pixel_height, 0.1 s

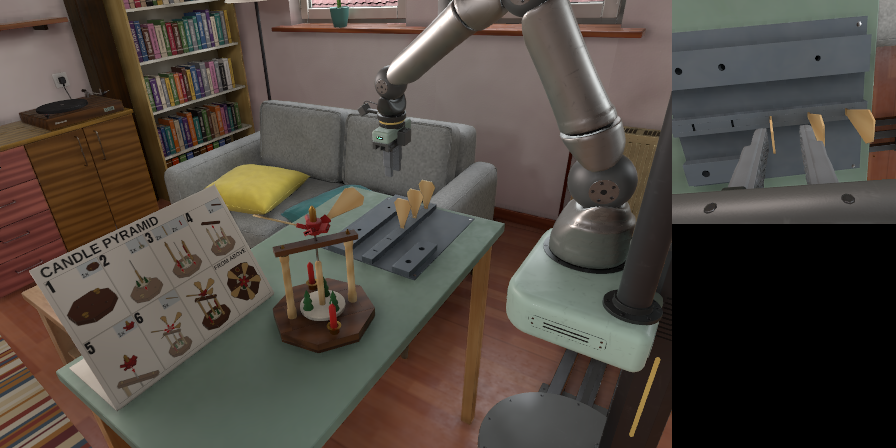R 113 470 1131, 1 100 7, 61 -6 79, 28. Base. Camera 642, -4 48 88, 100 7 0

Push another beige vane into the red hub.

R398170173504500518500 B500500500
